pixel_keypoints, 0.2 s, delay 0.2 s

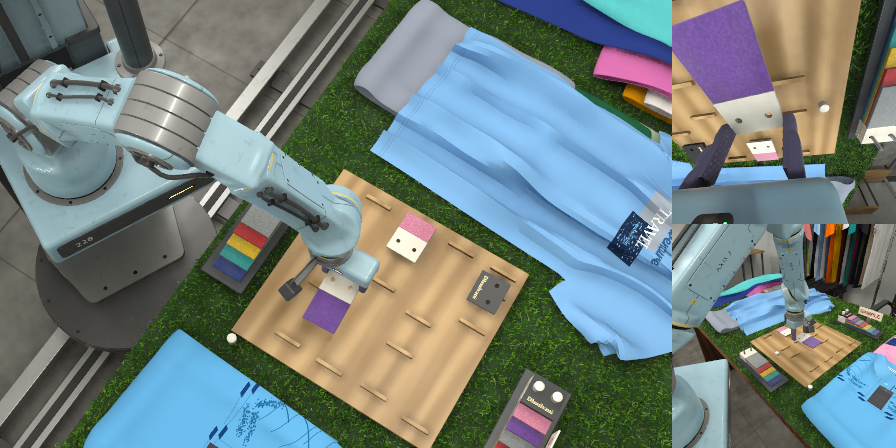R -10 71 1410, -2 40 92, -87 -46 18, 57. Base. Camera 2179, 2 -39 -92

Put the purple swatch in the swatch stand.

R474422535491484533458455532
